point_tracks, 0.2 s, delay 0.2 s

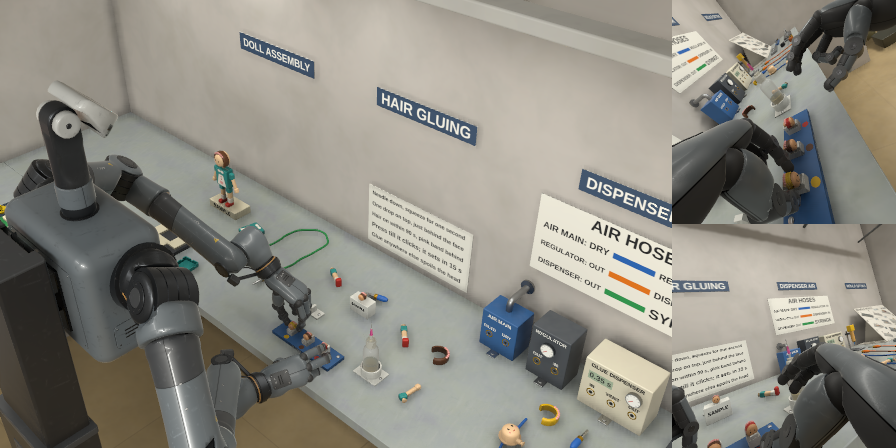R -63 293 1768, 38 -12 92, 88 -27 -39, 57, tips 16 10 124, 27 84 125, 6 84 125, -13 40 66. L -101 237 1919, 9 84 54, -89 -18 42, 10, tips 17 -28 123, 25 -65 125, 6 -44 75, -13 -40 66. Camera 1334, -1 -82 -58
0: (283.2, 370.7, 1.658)
1: (291.9, 358.4, 1.783)
2: (321.9, 351.2, 1.753)
3: (0.016, 0.010, 0.124)
4: (0.027, 0.084, 0.125)
5: (0.006, 0.084, 0.125)
6: (-0.013, 0.040, 0.066)
10: (287.0, 281.7, 1.854)
11: (287.7, 320.0, 1.925)
12: (298.5, 322.8, 1.912)
13: (0.017, -0.028, 0.123)
14: (0.025, -0.065, 0.125)
15: (0.006, -0.044, 0.075)
16: (-0.013, -0.040, 0.066)

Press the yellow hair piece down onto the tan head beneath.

0: (283.2, 370.6, 1.658)
1: (291.9, 358.4, 1.784)
2: (321.8, 351.1, 1.753)
10: (285.0, 274.5, 1.845)
11: (285.7, 313.2, 1.916)
12: (296.6, 316.0, 1.903)
15: (0.006, -0.044, 0.074)
